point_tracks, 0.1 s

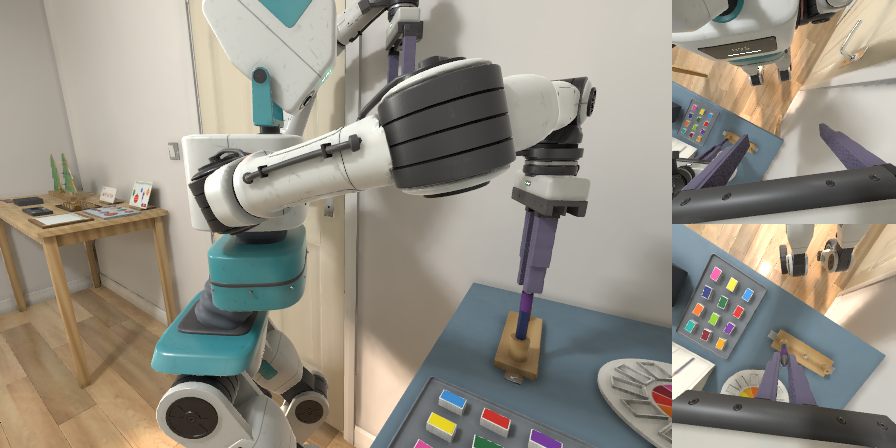R 302 89 480, 0 97 25, 21 -25 95, 15. L 148 -298 731, 0 97 25, -4 -25 97, 128. Base. Camera 360, 0 -97 -25
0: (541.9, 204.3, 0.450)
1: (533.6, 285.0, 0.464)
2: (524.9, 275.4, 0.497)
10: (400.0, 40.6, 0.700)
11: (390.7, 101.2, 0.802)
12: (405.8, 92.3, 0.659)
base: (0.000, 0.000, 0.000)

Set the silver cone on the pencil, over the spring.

0: (541.8, 204.9, 0.450)
1: (528.6, 283.0, 0.473)
2: (529.4, 278.4, 0.489)
